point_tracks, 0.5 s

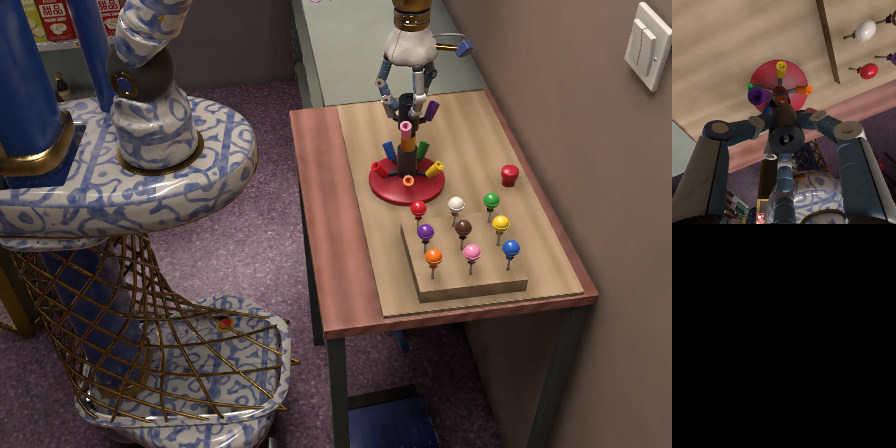R 130 -212 1280, 4 78 62, -73 45 -52, 31, tips 0 -22 146, 21 13 146, -20 13 146. Base. Camera 916, -4 -73 -69
0: (410.2, 40.1, 1.205)
1: (418.2, 98.4, 1.293)
2: (398.6, 108.9, 1.267)
3: (0.000, -0.022, 0.146)
4: (0.021, 0.013, 0.146)
5: (-0.020, 0.013, 0.146)
base: (0.000, 0.000, 0.000)

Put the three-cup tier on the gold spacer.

0: (410.1, 49.7, 1.218)
1: (415.4, 108.2, 1.302)
2: (401.7, 115.8, 1.283)
3: (-0.001, -0.009, 0.139)
4: (0.004, 0.002, 0.137)
5: (-0.002, 0.003, 0.137)
